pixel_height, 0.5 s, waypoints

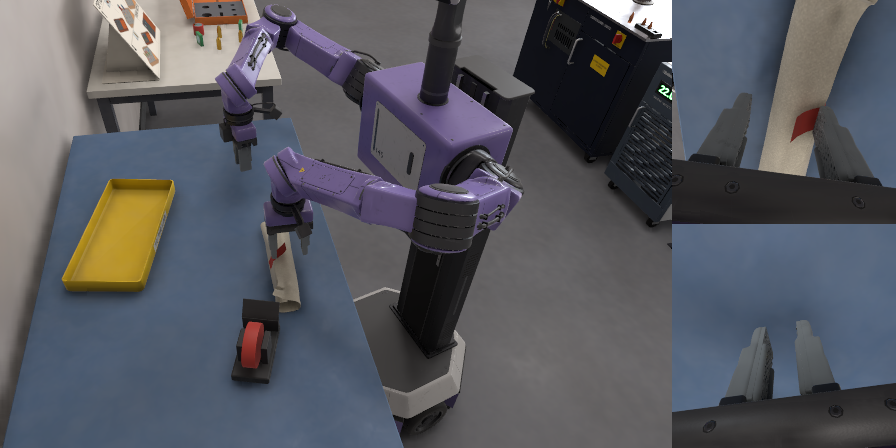R -193 752 1021, 0 100 0, 46 0 -89, 24. L -62 788 762, 0 100 0, -98 0 -22, 56. Base. Camera 844, 4 68 73, 100 -5 0

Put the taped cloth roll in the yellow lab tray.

R242161092 L284236094500500500500 B500500500
